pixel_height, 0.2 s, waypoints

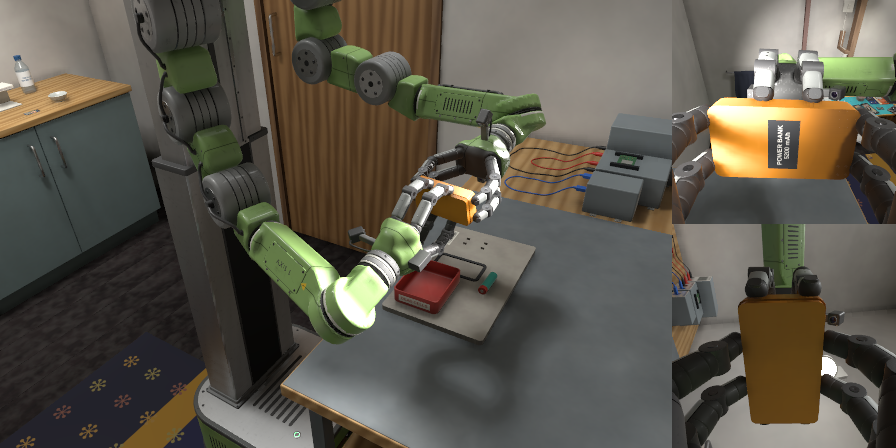R 141 439 754, 65 -24 72, -17 -97 -17, 50, tips 18 -34 146, 18 33 146, -18 33 146, -18 -34 146. L 157 434 769, -65 24 -72, -74 0 67, 95, tips 18 55 147, 18 -56 147, -18 -56 147, -18 55 147. Base. Camera 750, -3 53 85, 100 6 0

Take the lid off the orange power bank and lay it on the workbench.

R436205309500500500481t500550472i500437456m500437456r500564456 L452190319500500500485t500444485i500579466m500580466r500421466 B500500500
